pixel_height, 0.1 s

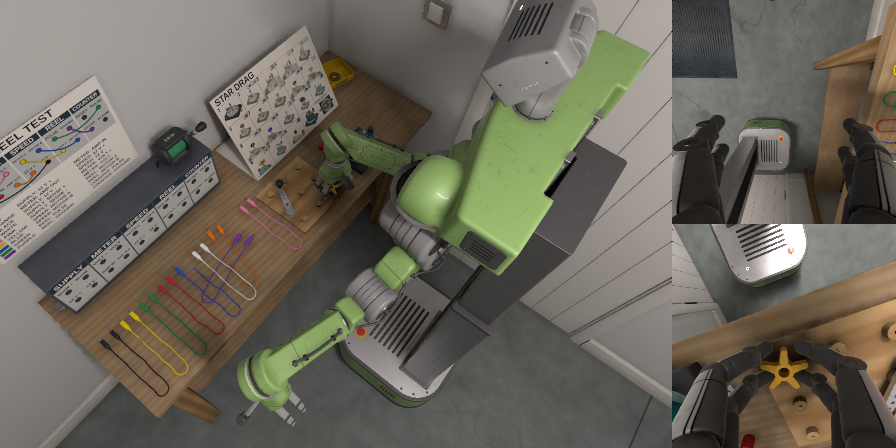R 49 1278 799, -1 100 0, -83 -1 -55, 24, tips 18 -20 147, 18 20 147, -18 21 146, -18 -21 147. L -94 1157 165, 0 100 1, -79 -1 62, 126, tips 18 74 147, 18 -74 147, -18 -74 147, -18 74 147. Base. Camera 1309, 4 88 47, 100 -4 0

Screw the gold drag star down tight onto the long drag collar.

R332188031500500500491t500505500i500495500m500496500r500504500 L272394152 B500500500
